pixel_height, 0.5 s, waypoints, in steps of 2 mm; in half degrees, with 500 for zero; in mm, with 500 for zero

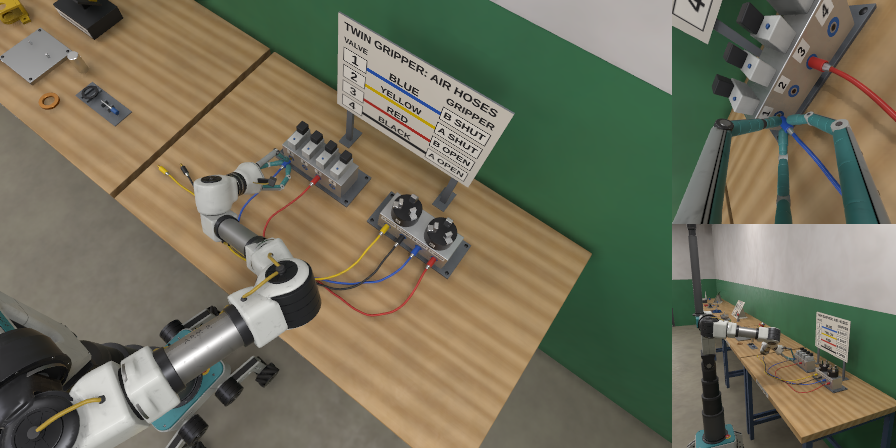R -139 1066 626, 48 60 63, -36 80 -48, 11, tips 0 -10 197, 11 5 198, -12 5 198. Camera 1998, 0 92 38, 100 -1 0

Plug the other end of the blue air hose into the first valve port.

R286160467500500500489t500501499i495498498m505498498
